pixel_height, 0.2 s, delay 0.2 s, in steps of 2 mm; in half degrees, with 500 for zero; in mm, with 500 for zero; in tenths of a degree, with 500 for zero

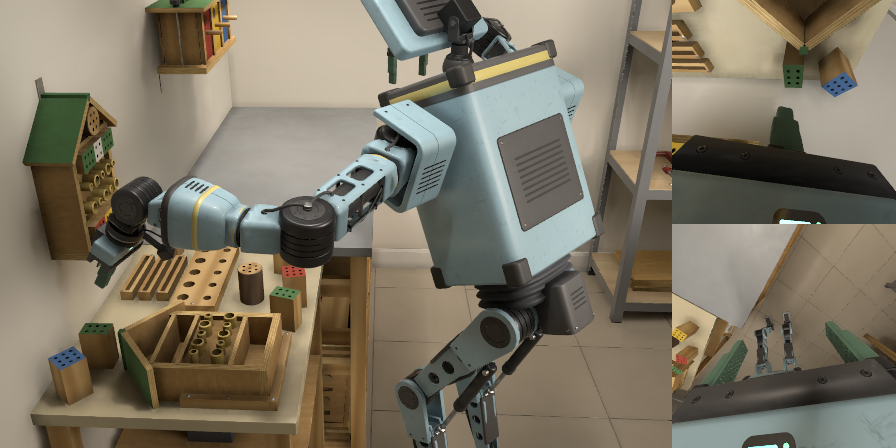R 188 490 1870, 0 100 0, 73 0 68, 110. L -456 692 1148, -48 87 14, -31 -2 -95, 0. Base. Camera 1665, -1 45 89, 100 1 0

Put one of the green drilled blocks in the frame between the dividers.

R407074587 L102287478500493500540
